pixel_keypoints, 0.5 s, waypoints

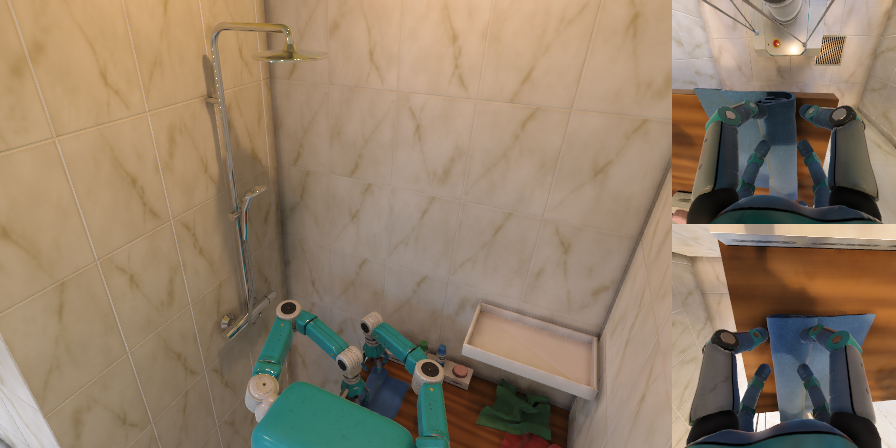R 153 558 1655, 9 89 45, 29 41 -86, 50, tips 0 -32 123, 31 0 123, 0 32 123, -32 0 123. L 67 644 1503, 10 89 44, -96 21 -20, 50, tips 0 32 123, 32 0 123, 0 -32 123, -32 0 123. Base. Camera 1357, 0 -87 -49

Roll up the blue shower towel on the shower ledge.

R535682509532705512540727506t500500500i500500500m500500500r499500500 L514737510506777509528768510t500500500i500500500m500500500r499500500
